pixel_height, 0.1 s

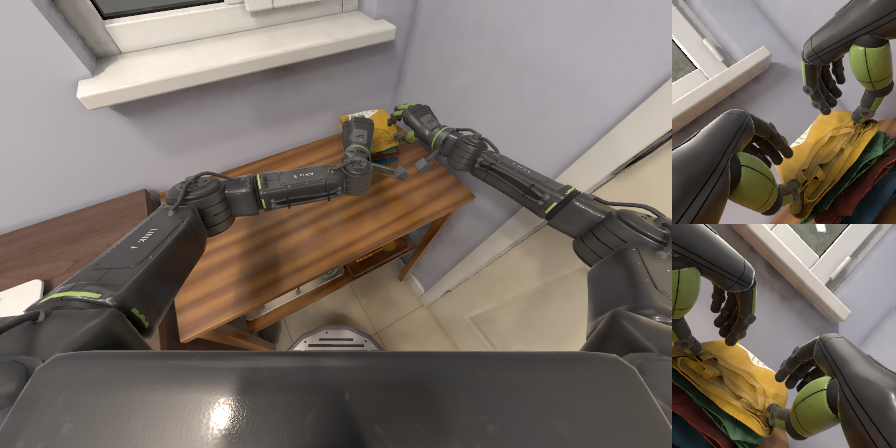R 169 411 583, -34 69 63, -43 -72 55, 26, tips 15 26 124, 21 67 125, 4 67 125, -12 68 121, -28 69 109. L 72 418 551, 3 71 71, -12 70 -70, 25, tips 15 -27 124, 21 -67 125, 4 -67 125, -12 -68 122, -28 -69 109. Base. Head 0 57. Camera 521, 0 84 54, 100 0 0

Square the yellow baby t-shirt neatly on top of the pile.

R393130103500500500501t500499501i500500500m500500500r500501500l500500500 L361139098500500500501t500500500i500500500m500500500r500500500l500500500
